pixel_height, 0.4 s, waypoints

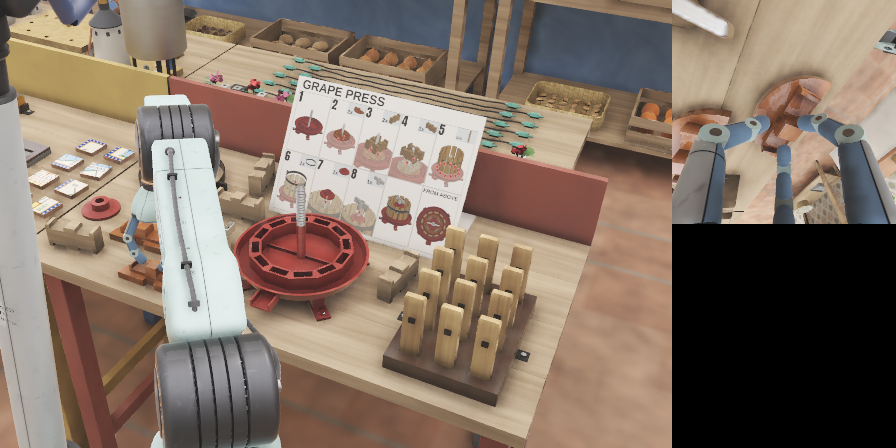R -329 896 1146, -9 98 -18, -43 -21 -88, 38, tips 0 -27 146, 23 13 147, -23 13 147. Base. Camera 946, 1 58 82, 100 -2 0

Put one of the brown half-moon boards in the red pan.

R157261040499499500501t500500500i501501500m499501500
